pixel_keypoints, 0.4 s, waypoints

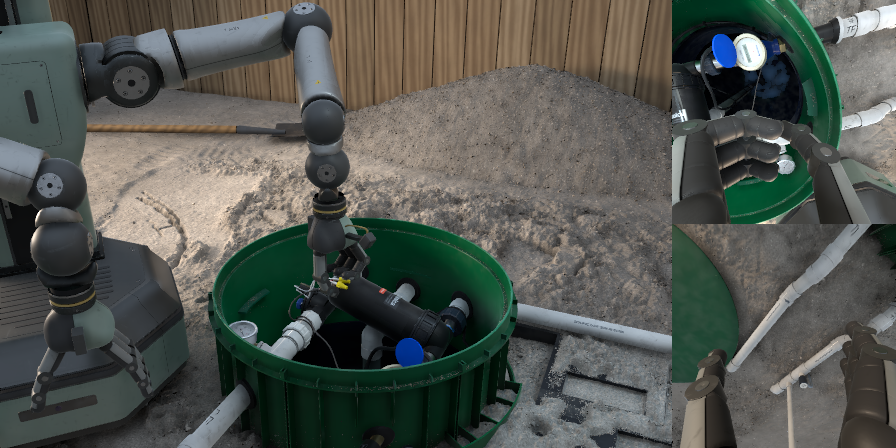R -352 240 1022, 2 90 43, 94 -16 29, 126, tips 0 -75 145, 23 74 147, 0 74 147, -23 74 147. L -4 119 1297, 5 93 37, -71 29 -65, 0, tips 0 0 145, 23 -11 108, 0 -11 108, -23 -11 108. Camera 1007, -2 -90 -43

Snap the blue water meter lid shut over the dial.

R243641500204763500309728500 L535506529539597523543591527t500500500i500500500m500500500r500500500
